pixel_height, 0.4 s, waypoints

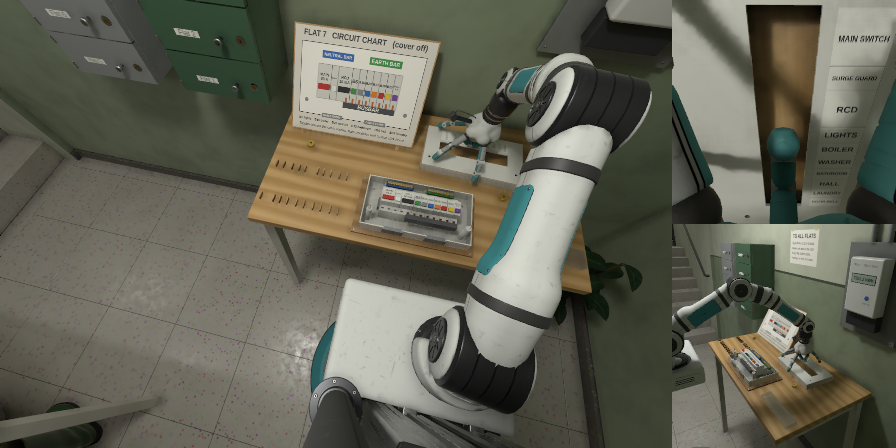R 420 728 622, -10 99 3, 93 8 35, 152, tips 0 -119 127, 112 -36 129, 66 91 134, 12 -17 93, -106 -35 134. Base. Camera 760, 0 90 44, 100 0 0

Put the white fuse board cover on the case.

R464151031500500500486t500500499i500500501m488483511r500500501l521506512 B500500500
